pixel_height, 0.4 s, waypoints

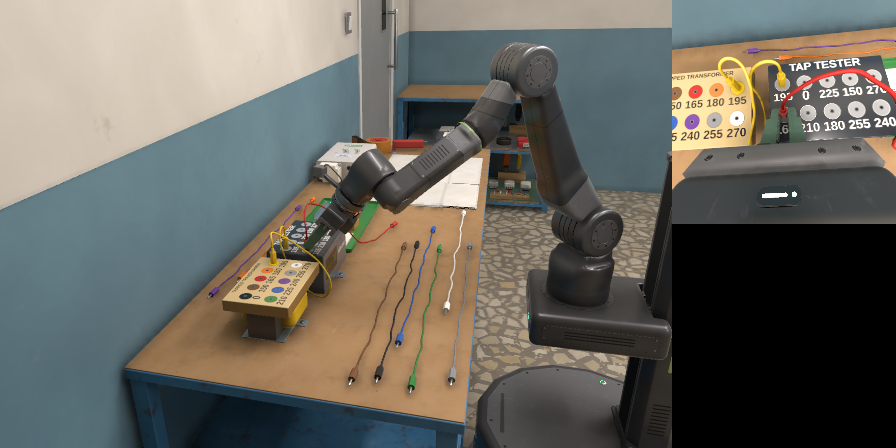R -71 511 1150, -62 77 17, 27 0 96, 11. Base. Camera 628, -1 38 93, 100 3 0

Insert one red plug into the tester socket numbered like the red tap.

R310241116500500500515 B500500500
